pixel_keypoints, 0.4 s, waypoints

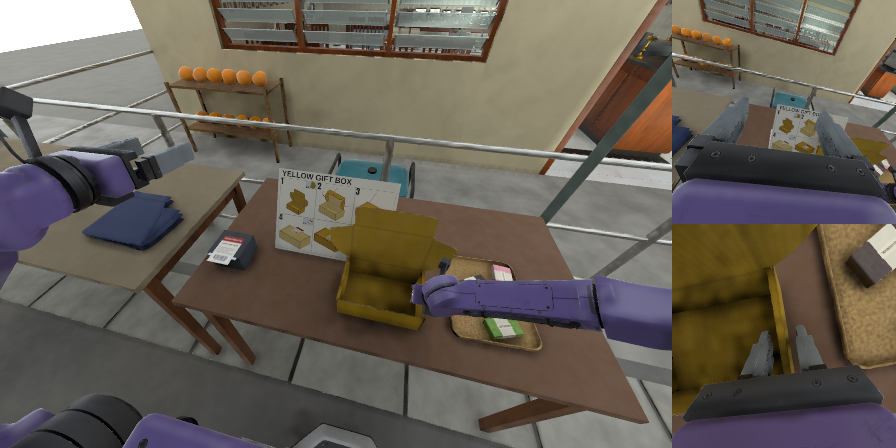R 256 218 719, 11 30 95, 97 17 -17, 34. L -298 -124 408, 24 -54 81, 97 14 -19, 94. Base. Camera 727, 0 -71 -71

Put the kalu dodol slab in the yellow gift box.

R596608503576606502594612502 L246429499 B500500500
